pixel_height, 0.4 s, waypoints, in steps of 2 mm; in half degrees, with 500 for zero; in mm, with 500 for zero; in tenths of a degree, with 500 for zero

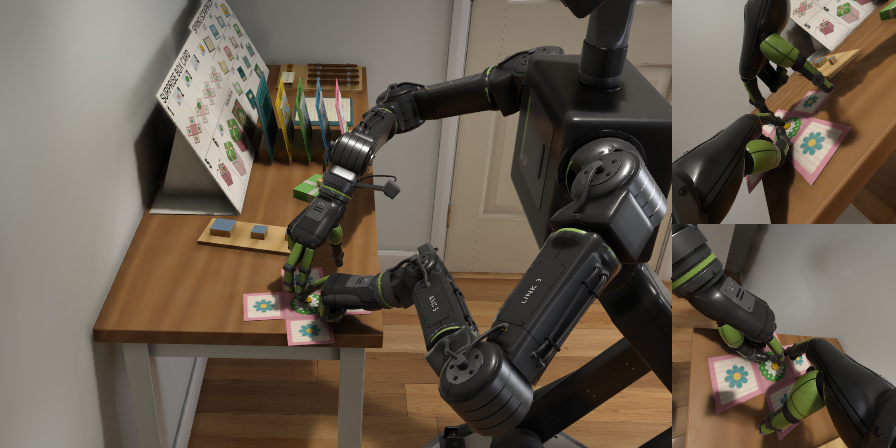R -20 786 1118, -2 100 -3, -65 -4 -76, 96, tips 16 -12 123, 23 105 124, 6 106 125, -10 40 66, -22 39 60. L 5 834 1046, -33 93 13, 88 36 -33, 0, tips 33 -78 95, 29 -110 121, 5 -40 64, -10 -38 58, -22 -37 55. Base. Camera 1626, 1 52 85, 100 -2 0

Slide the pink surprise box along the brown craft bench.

R317273420499500501500t500500500i500500500m501500500r500500499l500500500 L331320395500500500500t500500500i499507503m500500500r500500500l501500500 B451500500
